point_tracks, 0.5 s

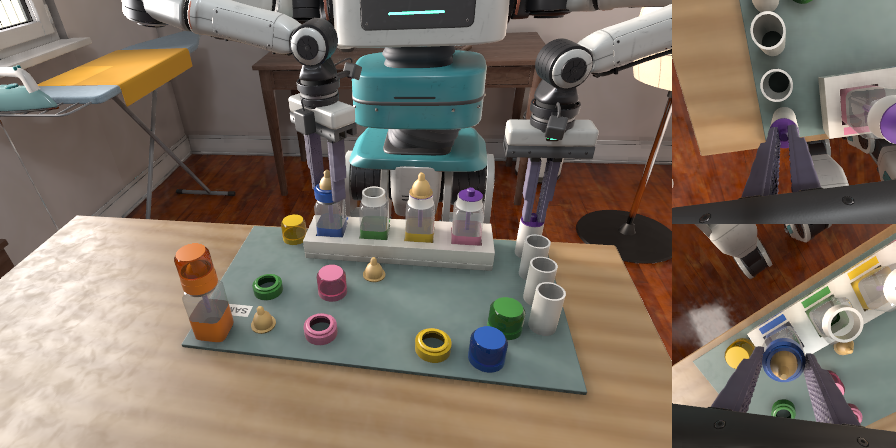R -14 -67 849, 7 83 56, 62 40 -68, 52. L 351 -19 809, 8 83 55, -98 -5 21, 12. Base. Camera 558, -7 -83 -56
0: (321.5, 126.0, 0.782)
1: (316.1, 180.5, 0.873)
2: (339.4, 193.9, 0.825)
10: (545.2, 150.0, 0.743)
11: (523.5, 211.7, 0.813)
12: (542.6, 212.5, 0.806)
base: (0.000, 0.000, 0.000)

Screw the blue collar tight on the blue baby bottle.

0: (321.5, 126.0, 0.782)
1: (314.7, 179.1, 0.878)
2: (341.0, 195.5, 0.820)
10: (543.9, 95.8, 0.695)
11: (524.7, 166.4, 0.764)
12: (537.5, 166.7, 0.759)
